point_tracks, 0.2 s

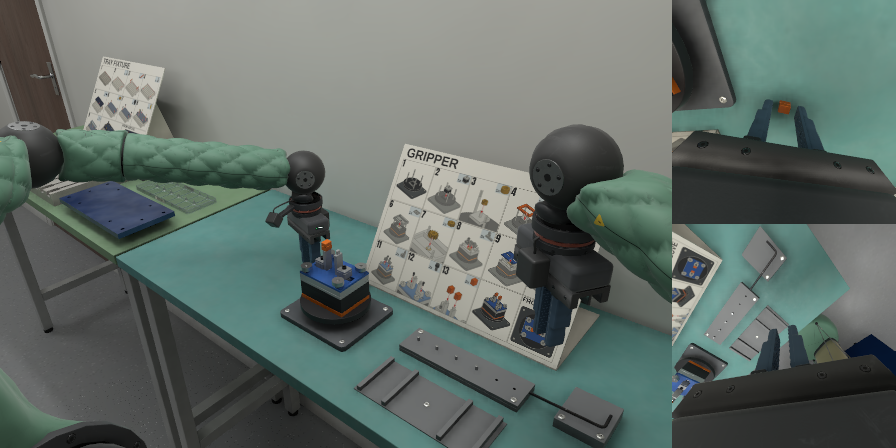R 256 127 647, 5 89 46, 25 43 -87, 14. L -55 81 1178, 5 89 45, -49 -37 79, 32. Camera 1487, -5 -89 -46
0: (561.9, 241.8, 0.592)
1: (539.7, 320.2, 0.662)
2: (556.3, 337.1, 0.632)
10: (305.7, 210.7, 1.123)
11: (304.6, 255.0, 1.198)
12: (315.4, 265.2, 1.157)

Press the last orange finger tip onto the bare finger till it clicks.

0: (562.0, 241.8, 0.592)
1: (539.7, 320.2, 0.662)
2: (556.3, 337.1, 0.633)
10: (306.3, 215.3, 1.128)
11: (305.2, 259.0, 1.203)
12: (315.9, 269.3, 1.162)
